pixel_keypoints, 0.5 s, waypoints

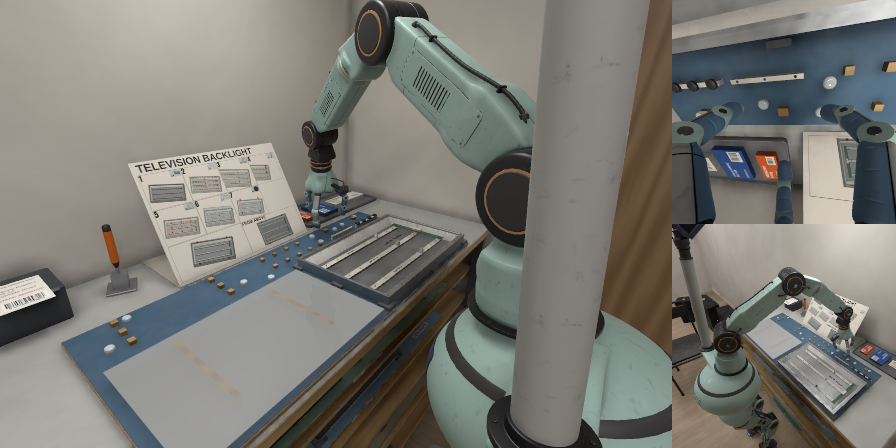R -39 -30 1057, 1 83 55, -97 15 -20, 95, tips 0 -60 147, 47 27 147, -45 26 146. Base. Camera 440, 1 -93 -37

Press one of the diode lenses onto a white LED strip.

R485430495499483488474487498t500516499i480488486m521488486 B500500500
